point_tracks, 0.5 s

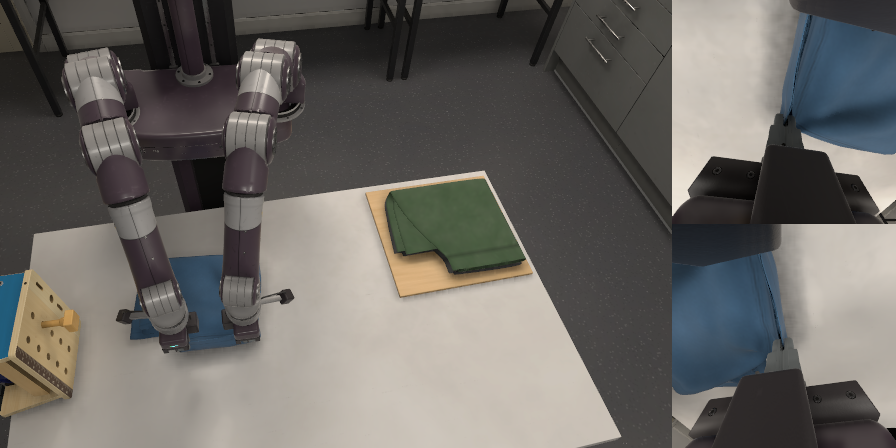R -327 254 1150, -6 55 83, 18 82 -54, 4. L -190 241 1178, -6 55 84, -18 -83 53, 4. Base. Camera 1139, 5 -60 -80
0: (170.8, 319.3, 1.050)
1: (181.3, 336.9, 1.156)
2: (181.7, 347.4, 1.144)
10: (243.5, 311.0, 1.078)
11: (247.3, 328.3, 1.184)
12: (248.3, 338.7, 1.171)
base: (0.000, 0.000, 0.000)

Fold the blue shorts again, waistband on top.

0: (171.2, 320.0, 1.053)
1: (181.7, 338.5, 1.158)
2: (182.0, 347.3, 1.147)
10: (243.6, 311.6, 1.080)
11: (247.5, 329.8, 1.186)
12: (248.3, 338.4, 1.175)
